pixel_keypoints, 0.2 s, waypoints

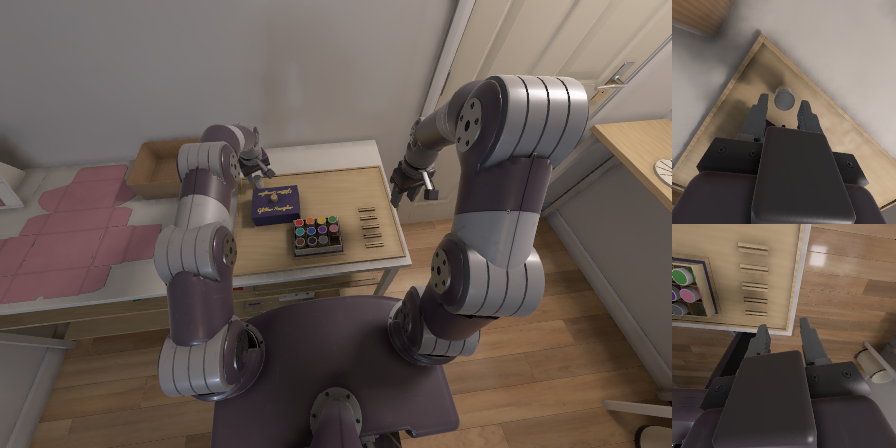R 191 -71 702, -1 51 86, 92 -34 21, 44. L -284 -170 891, -14 34 93, 80 -51 31, 44. Base. Camera 746, 0 -51 -86

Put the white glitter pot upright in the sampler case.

R577418500 L416402507429425506414437506 B500500500
